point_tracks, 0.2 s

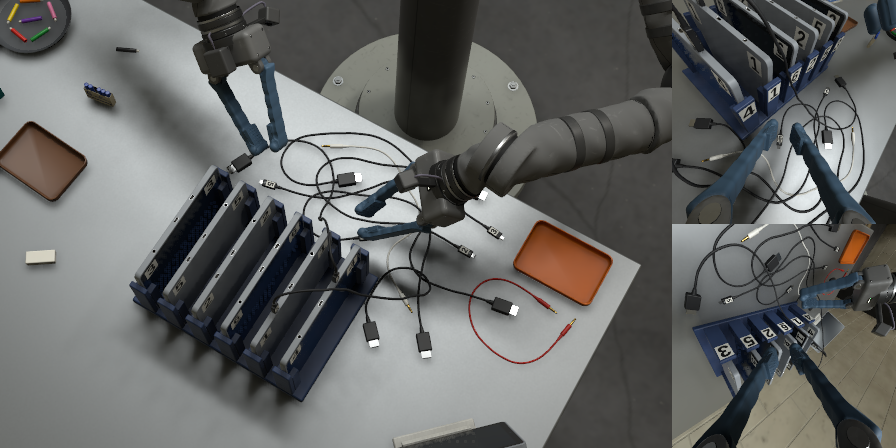R -97 -116 1571, 33 89 31, 82 -11 -56, 19. L 49 -4 1638, -69 32 65, -10 -93 36, 20. Camera 2444, -2 -36 -93
0: (235.7, 61.6, 1.533)
1: (255.4, 142.9, 1.581)
2: (277.2, 138.8, 1.560)
10: (428.6, 192.2, 1.560)
11: (366.6, 207.5, 1.645)
12: (369.7, 232.6, 1.631)

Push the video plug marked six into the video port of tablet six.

0: (234.9, 57.1, 1.551)
1: (257.7, 138.2, 1.592)
2: (280.1, 128.8, 1.590)
